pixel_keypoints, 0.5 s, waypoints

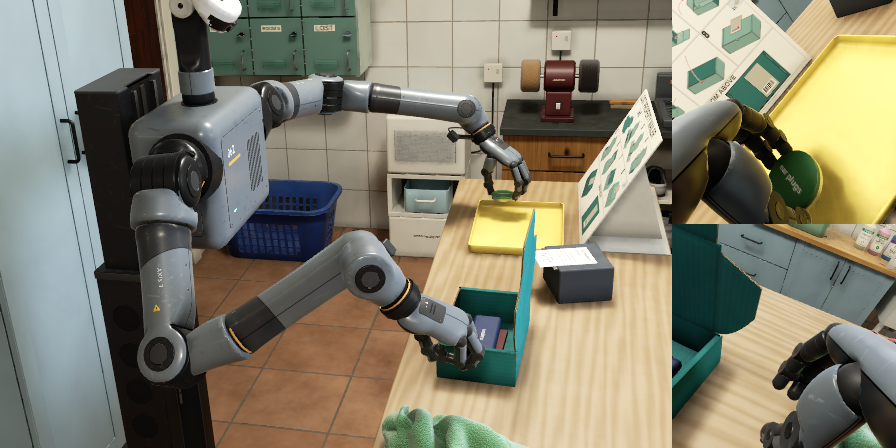R 176 205 1343, 14 75 65, 95 7 -29, 32, tips 17 22 123, 26 71 125, 6 71 124, -13 40 67. L 413 -80 2122, 7 92 39, -83 -16 53, 50, tips 16 -14 123, 27 -81 124, 6 -79 124, -15 -74 121. Base. Camera 1688, -5 -92 -39

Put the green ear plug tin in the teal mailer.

R606615500593691500629698499t500500500i500500500m500500500r500500499 L663365460652435460674440462t501488499i499508499m500503500r500500500 B500500500
